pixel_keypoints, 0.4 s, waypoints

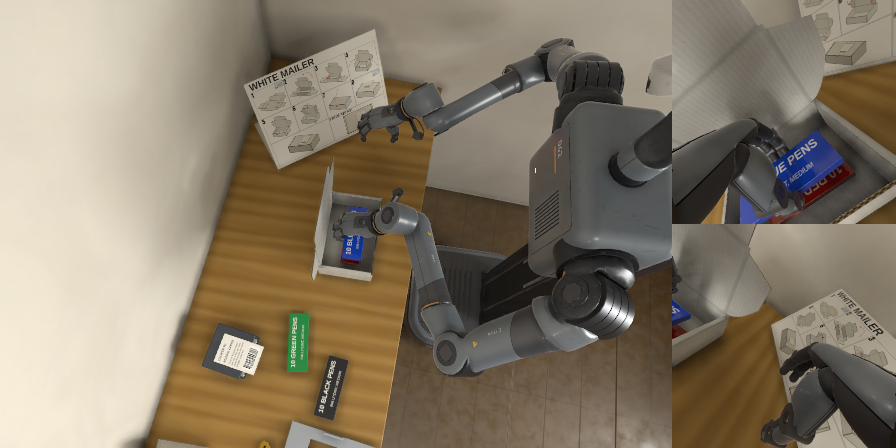R 129 -261 1337, 1 33 94, -99 -15 6, 70, tips 17 4 124, 28 90 125, 6 90 125, -16 90 121. L 54 18 1296, 1 33 94, 99 15 -7, 51, tips 18 -11 124, 26 -79 125, 6 -79 125, -15 -79 121. Base. Camera 1309, -1 -33 -94

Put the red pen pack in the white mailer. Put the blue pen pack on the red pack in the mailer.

R545336500555372500528366500t500499500i500500500m500500500r500500500 L518494535526516533508513532t500494500i500503499m500502500r499501500 B500500500
